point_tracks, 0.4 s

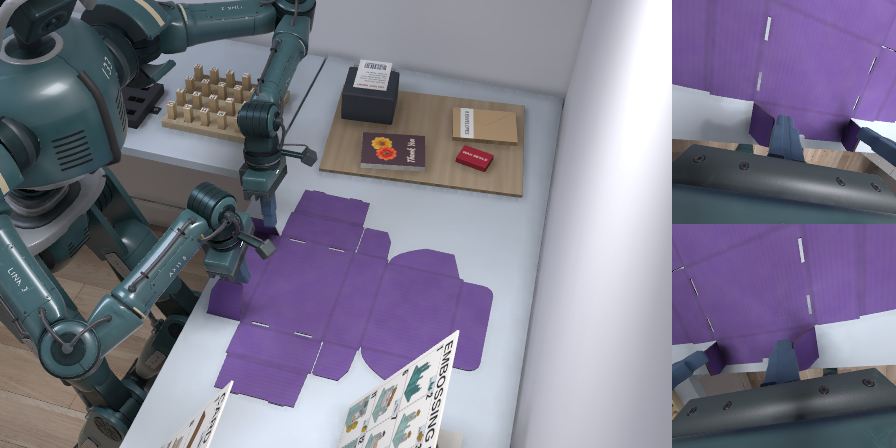R -166 92 1438, 14 58 80, -26 80 -53, 0. L -125 -8 1535, 5 84 54, -27 53 -80, 0. Base. Camera 1170, 2 -71 -71
0: (225.1, 236.2, 1.342)
1: (243.8, 269.6, 1.444)
2: (240.2, 279.0, 1.433)
10: (263.0, 163.1, 1.470)
11: (267.5, 221.4, 1.527)
12: (271.0, 215.8, 1.543)
base: (0.000, 0.000, 0.000)

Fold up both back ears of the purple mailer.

0: (253.4, 255.9, 1.283)
1: (271.8, 294.6, 1.378)
2: (268.1, 304.1, 1.366)
10: (306.0, 145.3, 1.475)
11: (312.4, 202.1, 1.538)
12: (315.5, 196.1, 1.553)
